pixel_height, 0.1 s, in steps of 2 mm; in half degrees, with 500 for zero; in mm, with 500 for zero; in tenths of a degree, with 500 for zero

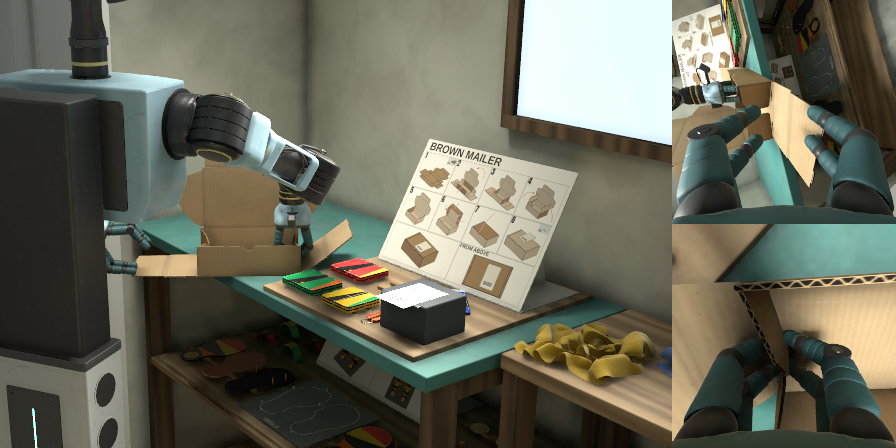R -87 694 2067, 1 100 1, -100 1 -3, 0, tips 18 -9 131, 19 5 129, -19 6 130, -19 -7 131. L -424 665 1991, 87 48 11, -48 88 -5, 47, tips 19 32 131, 19 -32 131, -19 -32 131, -19 32 131. Base. Camera 1561, 0 28 96, 100 -2 0

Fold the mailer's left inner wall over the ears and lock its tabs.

R291263427499500501500t500512495i500486493m500487494r500517492 L119265435501494490497t500499500i500502500m500502500r500497500 B500500500
